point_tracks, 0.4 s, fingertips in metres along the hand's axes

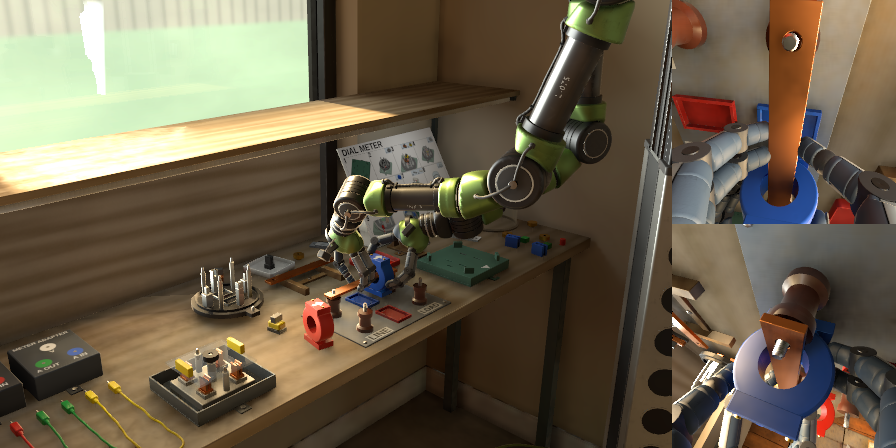R 103 112 1594, -66 75 1, 66 59 -46, 68, tips 0 -43 145, 12 42 147, -12 42 147. L 49 132 1550, 26 87 41, -67 -15 73, 19, tips 0 18 145, 12 -18 146, -12 -18 146. Base. Camera 702, -1 -94 -33
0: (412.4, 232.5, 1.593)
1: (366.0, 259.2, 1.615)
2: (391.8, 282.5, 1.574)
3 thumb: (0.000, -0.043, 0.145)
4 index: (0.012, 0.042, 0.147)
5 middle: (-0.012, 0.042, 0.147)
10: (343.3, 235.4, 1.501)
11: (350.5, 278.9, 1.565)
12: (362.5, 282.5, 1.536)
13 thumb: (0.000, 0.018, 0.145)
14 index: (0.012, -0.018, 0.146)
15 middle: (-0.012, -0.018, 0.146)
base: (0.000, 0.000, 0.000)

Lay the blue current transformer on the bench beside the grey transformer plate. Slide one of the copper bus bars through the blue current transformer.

0: (412.6, 232.2, 1.593)
1: (368.2, 260.7, 1.611)
2: (389.7, 280.1, 1.577)
3 thumb: (0.000, -0.023, 0.142)
4 index: (0.012, 0.026, 0.145)
5 middle: (-0.012, 0.024, 0.145)
10: (343.5, 237.1, 1.502)
11: (352.9, 281.2, 1.560)
12: (360.4, 283.4, 1.542)
13 thumb: (0.000, 0.005, 0.141)
14 index: (0.012, -0.008, 0.143)
15 middle: (-0.012, -0.007, 0.142)
